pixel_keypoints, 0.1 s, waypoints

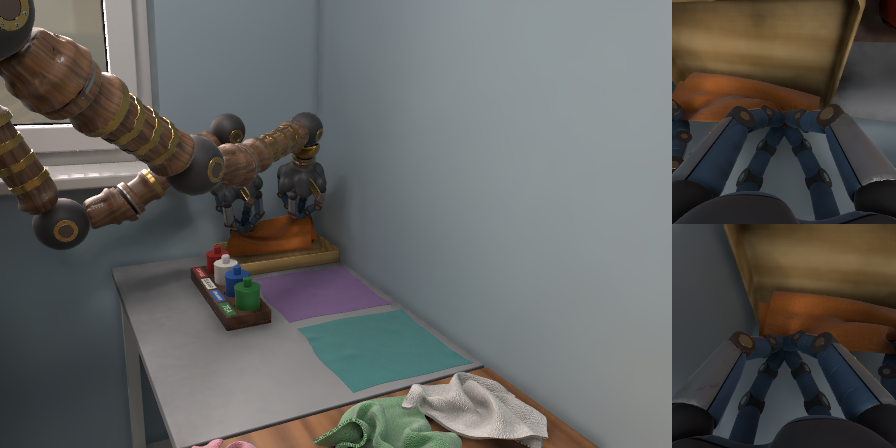R -102 -35 1595, -11 69 72, -94 -31 16, 6, tips 0 -13 179, 11 -2 178, -1 13 178, -12 2 178. L -248 1 1533, 2 78 62, -31 60 -74, 8, tips 0 15 177, 13 1 177, -1 -13 177, -13 0 177. Base. Camera 1341, 3 -95 -30

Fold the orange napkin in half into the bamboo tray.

R464433506463480509457477507t500504497i495502498m501493497r506498497 L400444501404500507406492503t500500500i497499498m501502499r502500499 B500500500
